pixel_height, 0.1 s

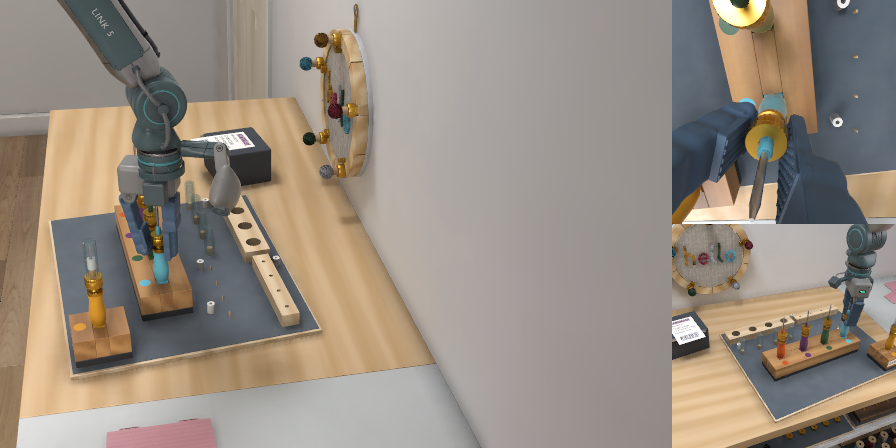R -233 706 1111, 0 100 -1, 100 0 -8, 21. Base. Camera 822, 2 51 86, 100 -4 0

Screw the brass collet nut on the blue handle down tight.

R166248115501502499511 B500500500
